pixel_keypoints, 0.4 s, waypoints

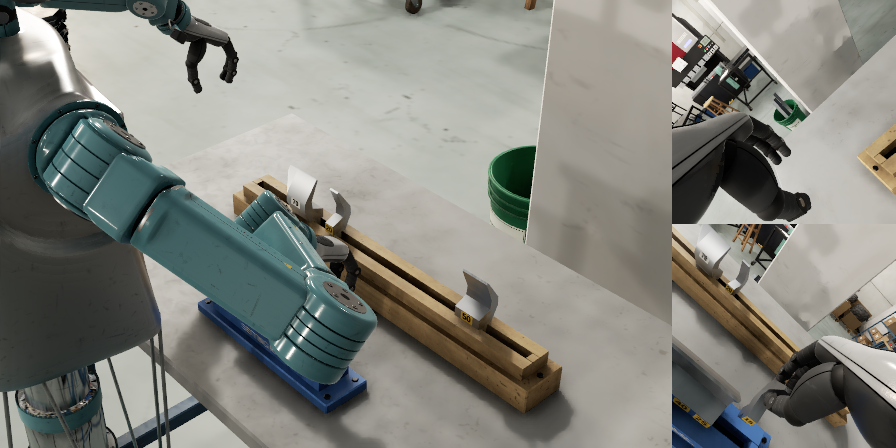R -17 109 1553, 3 81 58, 75 -41 52, 14, tips 22 39 123, 23 65 124, 4 72 125. L -228 -264 1922, 1 82 57, -75 38 -54, 50, tips 15 -14 124, 21 -79 125, 4 -79 125. Base. Camera 1111, -1 -82 -57

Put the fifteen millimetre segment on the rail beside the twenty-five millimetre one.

R477532509476631511485622506t501513495i499488496m500501500 L372195500360295499393277501t500500500i500500500m500500500 B500500500
